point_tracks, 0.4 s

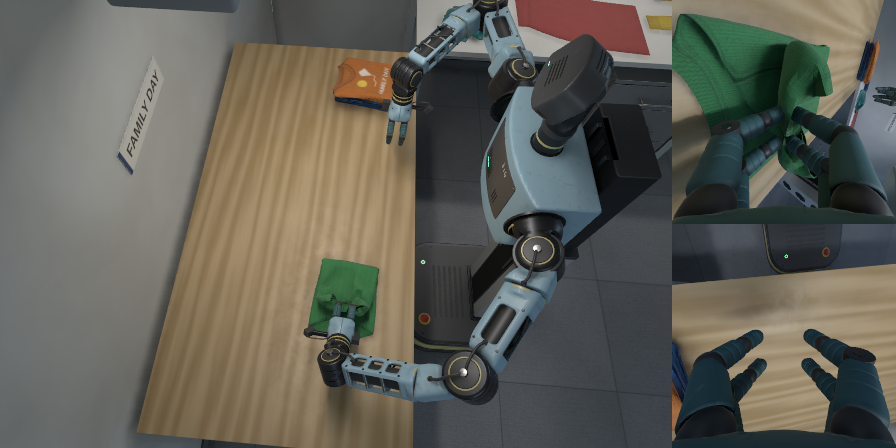R 184 -276 1393, -3 58 81, -17 80 -58, 41, tips 18 -29 131, 19 28 131, -19 28 131, -19 -28 131. L 25 237 1227, 13 -39 91, 11 -91 -41, 2, tips 18 12 129, 19 -6 127, -19 -9 129, -19 9 129. Base. Camera 2039, 0 -44 -90
0: (400.3, 102.3, 1.295)
1: (395.5, 126.7, 1.410)
2: (393.8, 140.3, 1.375)
3: (0.018, -0.029, 0.131)
4: (0.019, 0.028, 0.131)
5: (-0.019, 0.028, 0.131)
6: (-0.019, -0.028, 0.131)
10: (338.6, 338.0, 1.117)
11: (344.6, 306.9, 1.222)
12: (343.7, 313.7, 1.231)
13: (0.018, 0.012, 0.129)
14: (0.019, -0.006, 0.127)
15: (-0.019, -0.009, 0.129)
16: (-0.019, 0.009, 0.129)
base: (0.000, 0.000, 0.000)

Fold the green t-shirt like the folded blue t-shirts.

0: (400.3, 102.2, 1.295)
1: (395.6, 126.7, 1.410)
2: (393.8, 140.3, 1.375)
4: (0.019, 0.029, 0.131)
6: (-0.019, -0.029, 0.131)
10: (338.1, 341.0, 1.109)
11: (344.8, 305.2, 1.209)
12: (342.5, 321.6, 1.230)
13: (0.018, 0.025, 0.131)
14: (0.019, -0.024, 0.131)
15: (-0.019, -0.025, 0.132)
16: (-0.019, 0.025, 0.132)
